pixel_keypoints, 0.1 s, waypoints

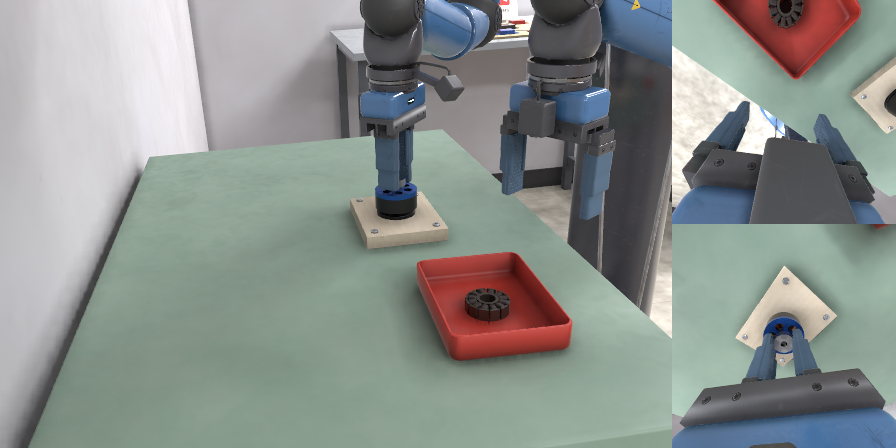R 81 -65 889, 5 91 40, -54 37 -76, 26. L 244 -35 738, 5 91 41, -61 -29 73, 94. Base. Camera 376, -6 -91 -40

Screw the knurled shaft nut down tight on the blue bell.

R557299499565427483552430516 L718297501670436500756472500 B500500500
